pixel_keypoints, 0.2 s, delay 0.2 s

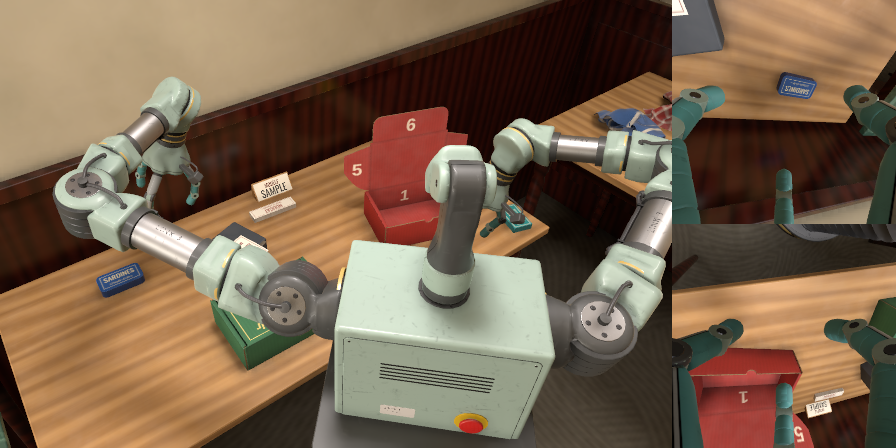R 286 8 1226, -29 70 65, -96 -19 -22, 81, tips 0 -49 147, 42 24 147, -42 24 146. L -382 -56 1198, -31 76 57, -14 56 -82, 115, tips 0 66 147, 56 -33 147, -56 -33 147. Base. Camera 1796, 0 -74 -67

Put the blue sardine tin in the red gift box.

R652445500649510501605497499t500500500i500500500m500500500 L291438540298532549297473538t500501500i501499500m499499500 B500500500
